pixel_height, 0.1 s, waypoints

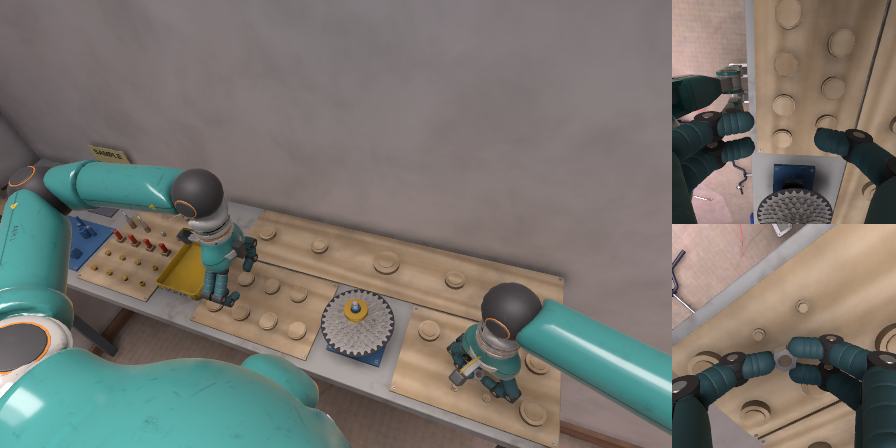R 174 703 255, -1 100 2, -61 -2 79, 10, tips 0 -15 129, 12 11 131, -12 11 130. L -245 609 413, -2 100 0, 37 1 93, 45, tips 0 32 130, 12 -30 131, -12 -31 131. Base. Camera 749, -8 74 66, 99 10 0

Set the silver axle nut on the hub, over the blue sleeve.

R460363068501431500497t500501499i500497499m500499500 L239282140499500499501t500501500i500499500m500500500 B500500500
